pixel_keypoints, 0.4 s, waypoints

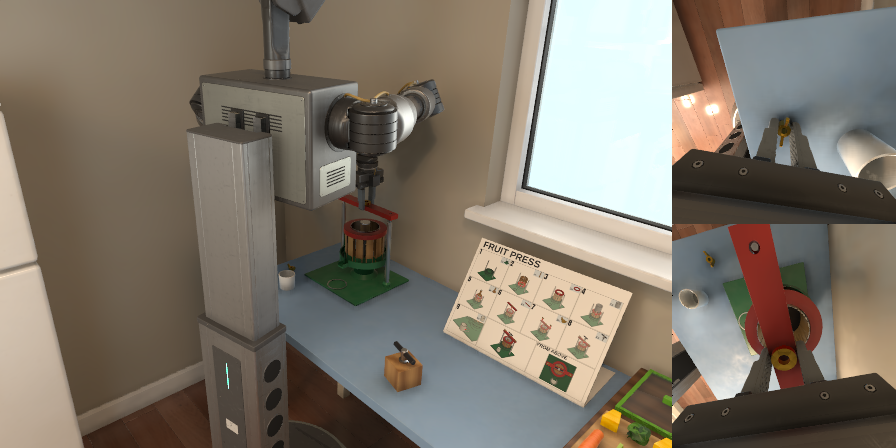R 103 -65 1753, 0 92 39, 75 -26 60, 34. L -269 216 1746, -1 92 40, 93 -14 34, 17. Base. Camera 1667, 1 -92 -40

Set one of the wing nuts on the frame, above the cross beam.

R530426503526477509531475498 L418547501423594499417595502 B499500500
